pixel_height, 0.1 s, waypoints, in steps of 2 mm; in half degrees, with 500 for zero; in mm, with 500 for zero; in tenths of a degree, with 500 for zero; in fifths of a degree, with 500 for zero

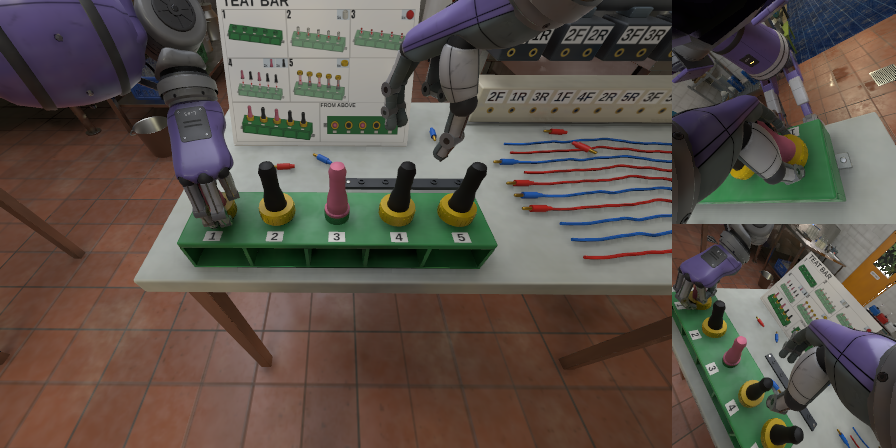R 93 160 271, 0 100 0, -50 0 87, 59, tips 15 10 124, 24 84 125, 7 84 125, -10 40 66. L -176 281 270, 0 100 0, -32 0 95, 43, tips 22 -14 124, 24 -74 126, 5 -72 125, -10 -40 60. Base. Head 0 50. Camera 1169, 0 77 64, 100 0 0

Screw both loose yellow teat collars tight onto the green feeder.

R417131504500501500501t500500500i501500500m500500500r500501500 L215205444500535501484t492477495i499515497m501512496r500500498 B500500500 E496501
